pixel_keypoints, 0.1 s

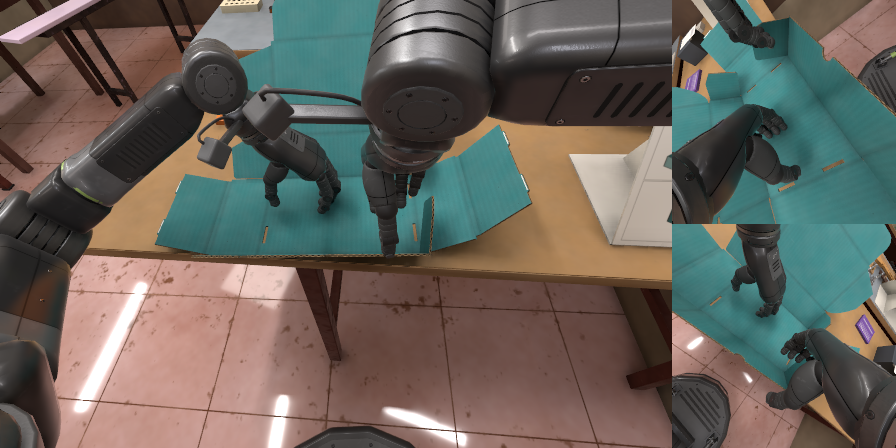R 56 -3 384, 10 78 61, -1 -61 79, 65, tips 15 5 124, 21 85 125, 4 85 125, -12 85 122, -28 90 109. L -61 -36 531, -12 59 80, -99 -8 -9, 62, tips 15 -9 124, 22 -85 125, 4 -86 125, -12 -86 121, -28 -87 109. Base. Head 21 41. Camera 1204, -8 -59 -80

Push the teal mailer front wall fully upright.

R533380607537538608534487565t500509501i500496500m500496500r500500500l500497500 L467388514436467509488474513t501501500i500490499m500501501r500500500l500500500 B500500500 E499500
